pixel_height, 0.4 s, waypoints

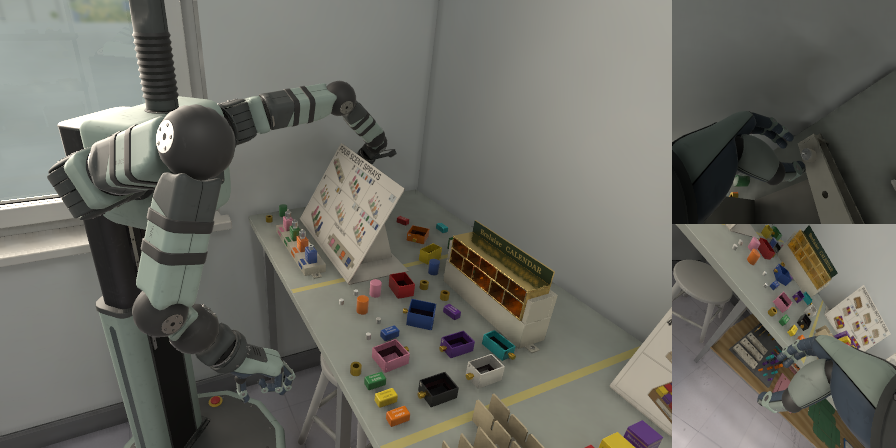R -111 608 549, -1 100 -1, 93 1 38, 48, tips 13 9 105, 20 69 105, 6 70 105, -8 33 55. L 89 604 1496, 0 100 0, 64 0 -77, 29, tips 12 -18 104, 20 -60 105, 5 -60 105, -8 -34 55. Base. Camera 708, 1 46 89, 100 -2 0

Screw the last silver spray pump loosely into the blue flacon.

R263390100500500500501t500500500i500499500m500500500r500500500 L356187087500500500499t500500500i500500500m500501500r500500499 B500500500
